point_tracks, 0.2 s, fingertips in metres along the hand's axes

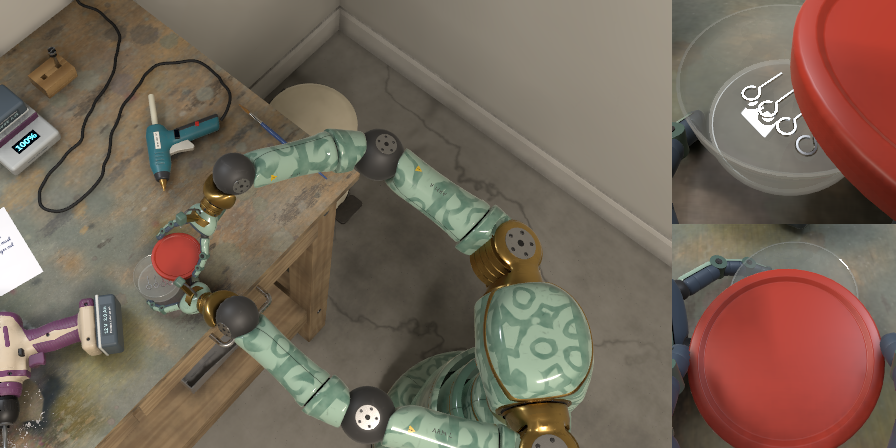R -259 49 1365, -57 74 35, -70 -67 27, 80, tips 0 -45 97, 0 46 97. L -288 103 1395, -78 -25 58, 52 -76 38, 66, tips 0 40 96, 0 -36 97. Camera 1328, 4 -42 -91
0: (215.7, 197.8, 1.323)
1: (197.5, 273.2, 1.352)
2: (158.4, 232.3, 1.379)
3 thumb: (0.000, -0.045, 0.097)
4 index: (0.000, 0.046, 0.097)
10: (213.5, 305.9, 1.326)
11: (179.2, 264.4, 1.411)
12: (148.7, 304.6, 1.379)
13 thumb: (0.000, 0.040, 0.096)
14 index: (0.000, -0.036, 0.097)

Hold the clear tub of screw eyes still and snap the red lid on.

0: (197.5, 207.7, 1.319)
1: (178.7, 280.7, 1.349)
2: (144.3, 246.7, 1.371)
3 thumb: (0.000, -0.032, 0.099)
4 index: (0.000, 0.026, 0.100)
10: (213.5, 305.8, 1.326)
11: (176.6, 267.8, 1.409)
12: (151.4, 301.0, 1.382)
13 thumb: (0.000, 0.028, 0.097)
14 index: (0.000, -0.017, 0.096)
